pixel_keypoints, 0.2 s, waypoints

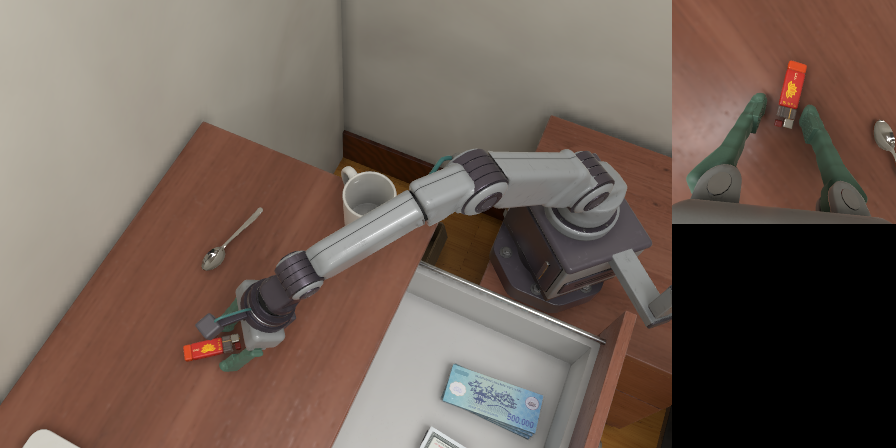R -154 172 915, -51 51 69, -24 -86 46, 43. Camera 1768, -3 -46 -89

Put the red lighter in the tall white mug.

R429626502397708502390647502
